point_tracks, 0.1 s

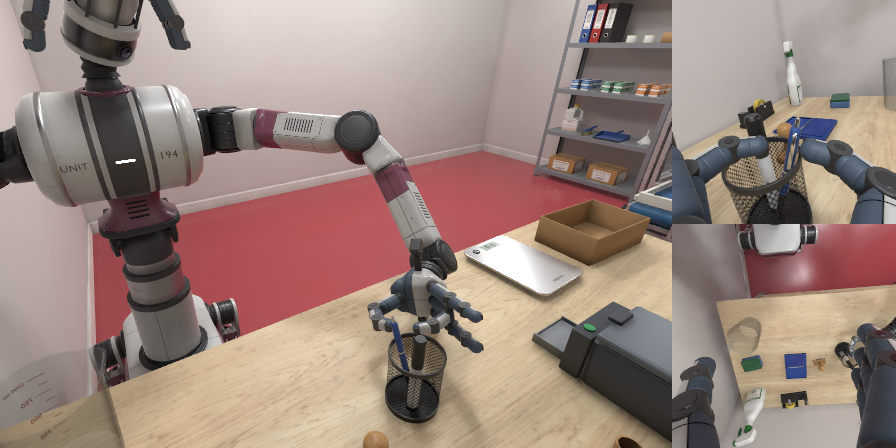R -264 -222 431, 1 90 44, 85 -24 47, 126, tips 0 -75 145, 23 74 147, 0 74 147, -23 74 147. L 97 154 534, -42 34 -84, -88 6 46, 27, tips 0 23 129, 23 -102 130, 0 -22 131, -23 -98 133. Camera 495, -1 -90 -45
0: (78.3, -96.6, 0.378)
1: (34.0, 34.2, 0.397)
2: (176.2, 34.5, 0.465)
3: (0.000, -0.075, 0.145)
4: (0.023, 0.074, 0.147)
5: (0.000, 0.074, 0.147)
6: (-0.023, 0.074, 0.147)
10: (419.6, 288.6, 0.635)
11: (386.2, 327.9, 0.544)
12: (417.2, 330.1, 0.523)
13: (0.000, 0.023, 0.129)
14: (0.023, -0.102, 0.130)
15: (0.000, -0.022, 0.131)
16: (-0.023, -0.098, 0.133)

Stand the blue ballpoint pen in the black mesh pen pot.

0: (78.4, -96.7, 0.378)
1: (34.1, 34.1, 0.397)
2: (176.3, 34.4, 0.465)
10: (423.2, 276.9, 0.646)
11: (384.9, 313.1, 0.560)
12: (428.2, 315.4, 0.529)
13: (0.000, 0.033, 0.130)
14: (0.023, -0.102, 0.129)
15: (0.000, -0.031, 0.131)
16: (-0.023, -0.102, 0.130)
